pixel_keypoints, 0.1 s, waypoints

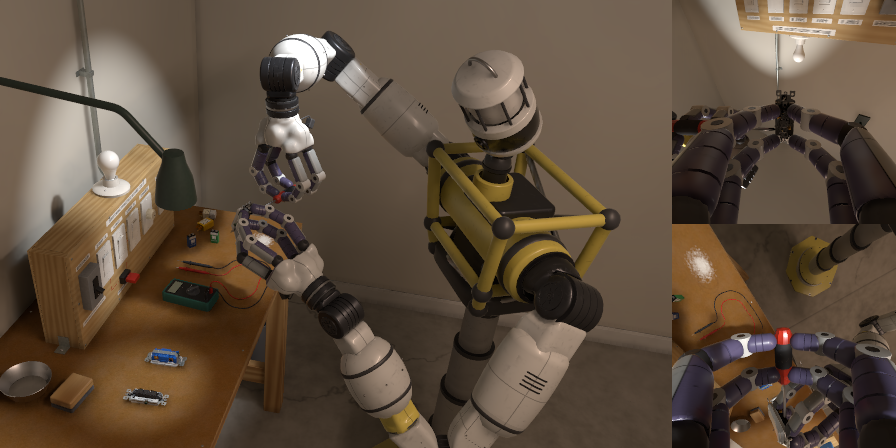R -129 -74 1778, 2 88 48, 79 28 -54, 18, tips 30 -23 209, 29 21 209, -29 18 209, -29 -19 209. L -221 -5 1662, -70 -67 26, -62 37 -69, 11, tips 30 17 232, 29 -19 234, -29 -19 235, -29 21 234. Camera 2171, 8 -84 -53

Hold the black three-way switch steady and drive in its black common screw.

R465411486448453496454462504t500515490i501476486m500480489r500521488 L444544500410498502415493497t500478489i500537480m500541478r500460479
